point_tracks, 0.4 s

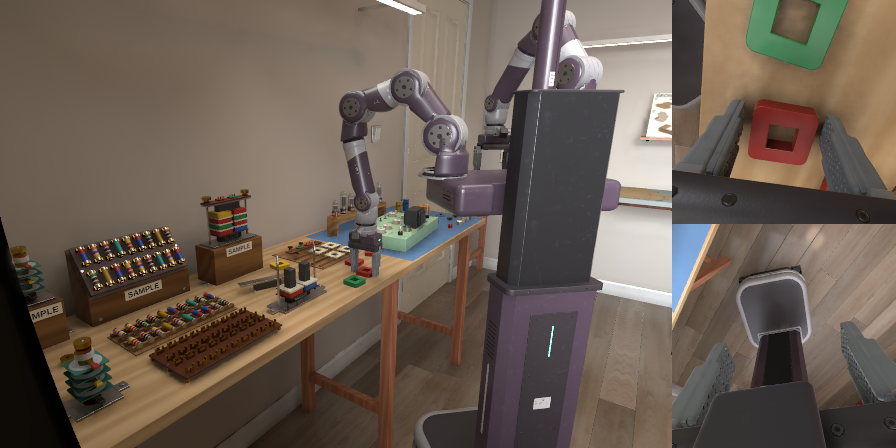R 536 -185 1453, 0 97 26, 99 -4 15, 94. L 91 145 1325, 0 96 26, -84 -14 52, 65. Base. Camera 498, 0 -97 -26
0: (493.2, 134.1, 1.422)
1: (474.4, 169.9, 1.445)
2: (505.2, 169.2, 1.461)
10: (364.5, 232.5, 1.293)
11: (352.3, 266.3, 1.347)
12: (375.8, 271.7, 1.303)
base: (0.000, 0.000, 0.000)

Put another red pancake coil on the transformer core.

0: (493.2, 134.1, 1.422)
1: (474.4, 169.9, 1.445)
2: (505.3, 169.2, 1.461)
10: (364.5, 232.8, 1.294)
11: (355.5, 267.3, 1.341)
12: (372.4, 271.2, 1.309)
